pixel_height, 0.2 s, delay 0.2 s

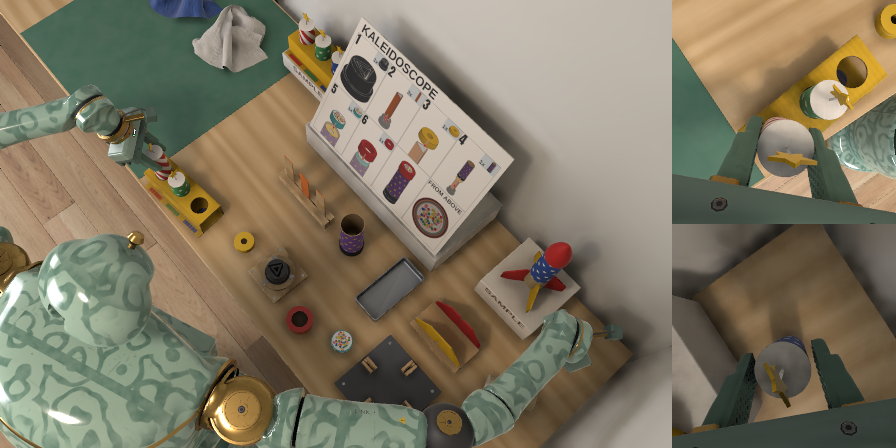R 465 1337 259, 33 94 12, 33 0 -94, 47. L -399 1286 661, 39 92 -3, -8 0 -100, 37. Base. Camera 1416, 0 93 36, 100 1 0

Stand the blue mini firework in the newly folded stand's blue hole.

R566344072500500500490 L156157126500500500496 B500500500
